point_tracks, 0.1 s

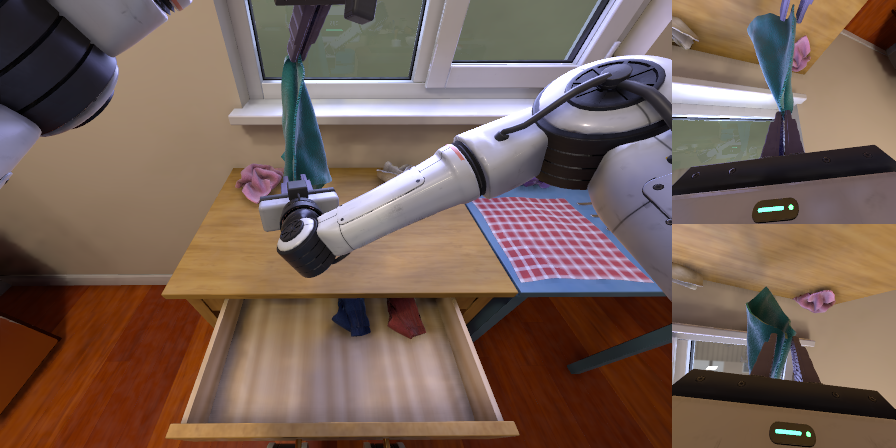R -91 -95 522, -21 -48 85, -98 15 -15, 27. L -66 -295 395, -38 -1 92, -87 35 -35, 4. Base. Head 0 45. Camera 1290, 0 -71 -71
0: (298.4, 202.8, 0.420)
1: (304.7, 179.5, 0.525)
2: (283.7, 182.1, 0.518)
10: (318.7, -17.0, 0.284)
11: (289.7, 50.0, 0.391)
12: (302.7, 48.9, 0.399)
base: (0.000, 0.000, 0.000)
head: (-0.001, 0.785)

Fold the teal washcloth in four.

0: (298.4, 202.3, 0.419)
1: (301.6, 179.5, 0.524)
2: (286.8, 181.4, 0.518)
10: (318.7, -17.3, 0.284)
11: (290.6, 49.7, 0.391)
12: (301.6, 48.7, 0.398)
